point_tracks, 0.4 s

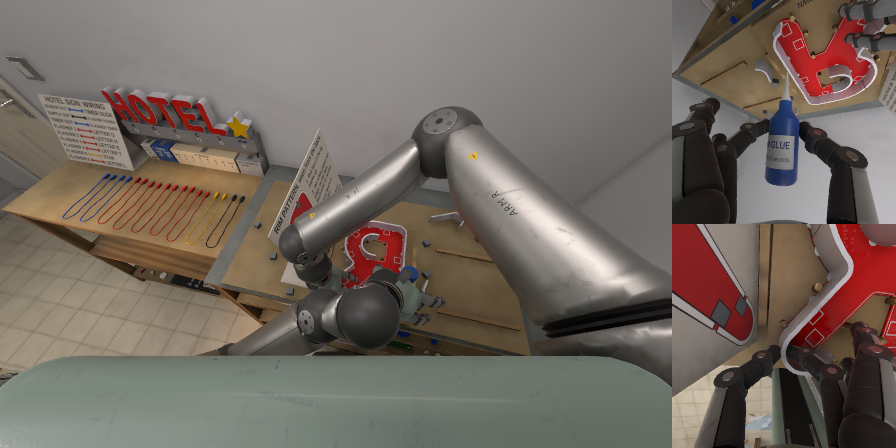R -22 186 679, 12 44 89, 99 -1 -12, 0, tips 0 -11 145, 23 80 145, 0 7 146, -23 78 145. L 142 130 496, 44 7 90, -71 -59 39, 27, tips 0 24 144, 23 -78 145, 0 -21 147, -23 -78 145. Base. Head 0 55. Camera 729, 0 -57 -82
0: (320.7, 276.0, 0.573)
1: (324.3, 285.6, 0.681)
2: (331.1, 285.8, 0.678)
3: (0.000, -0.011, 0.145)
4: (0.023, 0.080, 0.145)
5: (0.000, 0.007, 0.146)
6: (-0.023, 0.078, 0.145)
10: (388.1, 294.5, 0.388)
11: (392.0, 275.5, 0.505)
12: (409.9, 290.6, 0.486)
13: (0.000, 0.024, 0.144)
14: (0.023, -0.078, 0.145)
15: (0.000, -0.021, 0.147)
16: (-0.023, -0.078, 0.145)
base: (0.000, 0.000, 0.000)
head: (0.001, 0.961)

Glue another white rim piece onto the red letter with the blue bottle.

0: (321.2, 277.0, 0.578)
1: (324.7, 286.3, 0.686)
2: (331.3, 286.5, 0.683)
6: (-0.023, 0.077, 0.145)
10: (388.2, 294.3, 0.388)
11: (394.7, 277.6, 0.502)
12: (407.1, 288.1, 0.489)
13: (0.000, 0.015, 0.142)
14: (0.023, -0.078, 0.144)
15: (0.000, -0.008, 0.143)
